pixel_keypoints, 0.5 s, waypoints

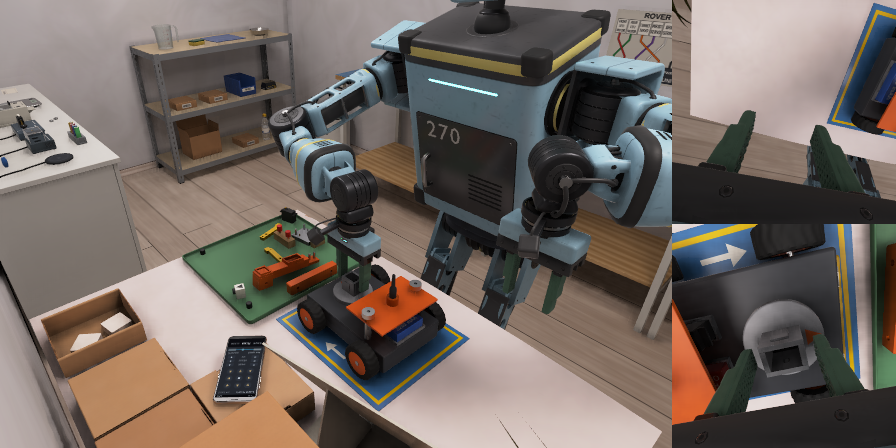R 36 115 998, 1 85 52, -65 -39 65, 56. L 294 107 718, 2 86 51, -66 -37 65, 55. Base. Camera 1517, -2 -86 -51

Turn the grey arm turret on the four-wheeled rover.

R516508502527591503505569499 L706502500 B500500500
